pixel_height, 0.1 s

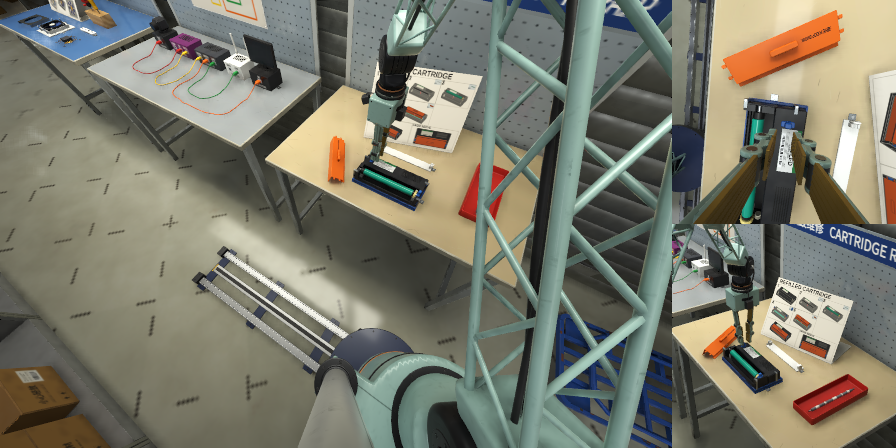R 165 642 673, 1 100 -1, 53 1 85, 27. Camera 759, 0 88 48, 100 0 0

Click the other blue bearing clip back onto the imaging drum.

R374150116502500501500
